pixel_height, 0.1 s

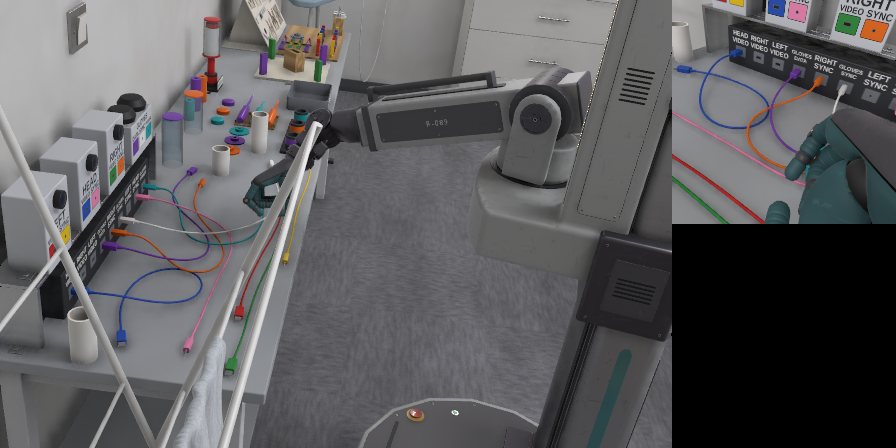R -63 791 1438, 4 87 -49, -100 0 -9, 7, tips 18 29 104, 18 66 105, 6 36 86, -9 32 78, -19 32 70. Base. Camera 874, 5 48 88, 99 -10 0

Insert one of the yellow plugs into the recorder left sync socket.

R281228060500488499501t500500500i500500500m500500500r500499499l500500501
